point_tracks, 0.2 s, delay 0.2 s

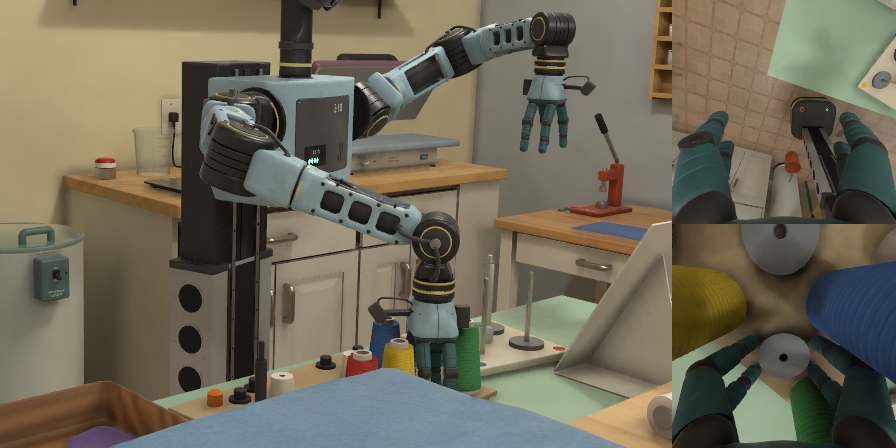R 133 236 1465, -3 98 19, -12 -19 98, 53, tips 19 -34 131, 19 35 131, -19 35 131, -19 -35 131. L 410 -159 2015, -3 98 19, -49 15 -86, 112, tips 19 66 131, 19 -66 131, -19 -66 131, -19 66 131. Base. Camera 524, 3 -98 -19
0: (431.7, 306.4, 1.442)
1: (432.9, 396.5, 1.429)
2: (422.4, 378.8, 1.500)
3: (0.019, -0.034, 0.131)
4: (0.019, 0.035, 0.131)
5: (-0.019, 0.035, 0.131)
6: (-0.019, -0.035, 0.131)
10: (547.6, 80.8, 1.993)
11: (532.3, 144.8, 1.959)
12: (553.5, 139.6, 2.072)
13: (0.019, 0.066, 0.131)
14: (0.019, -0.066, 0.131)
15: (-0.019, -0.066, 0.131)
16: (-0.019, 0.066, 0.131)
base: (0.000, 0.000, 0.000)

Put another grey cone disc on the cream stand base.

0: (431.4, 308.3, 1.443)
1: (430.6, 395.1, 1.441)
2: (423.7, 383.4, 1.489)
3: (0.019, -0.026, 0.131)
4: (0.019, 0.027, 0.131)
5: (-0.019, 0.029, 0.131)
6: (-0.019, -0.029, 0.131)
10: (547.5, 80.7, 1.993)
11: (532.2, 144.8, 1.959)
12: (553.4, 139.5, 2.072)
